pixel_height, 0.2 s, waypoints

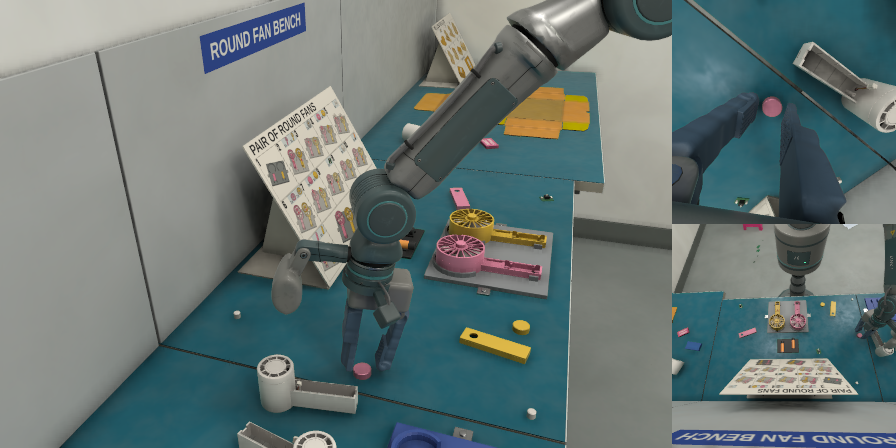R 8 563 659, -16 99 0, -99 -16 -3, 33. Base. Camera 594, -1 46 89, 100 3 0

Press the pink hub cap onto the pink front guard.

R352365017500500500500 B499500500
